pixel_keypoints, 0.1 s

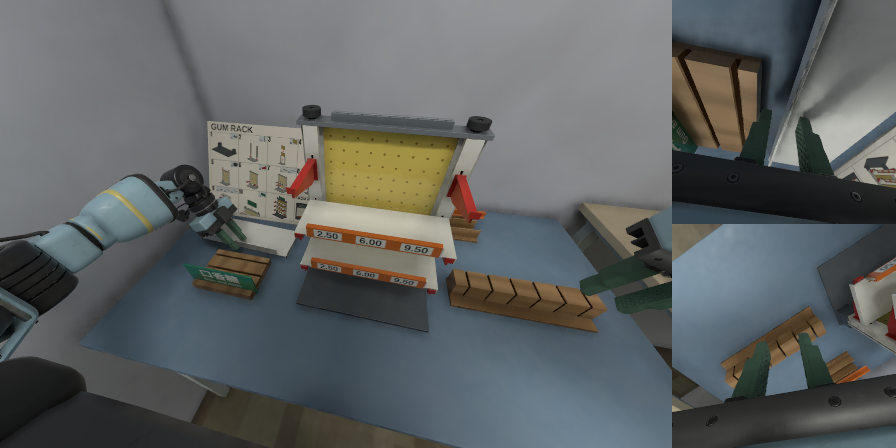R 350 89 284, -13 59 80, -86 -47 21, 32. L -286 51 655, 41 73 54, 27 -66 70, 28. Base. Head 12 43. Camera 522, 0 -73 -69

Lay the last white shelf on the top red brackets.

L373477499403521486400528515
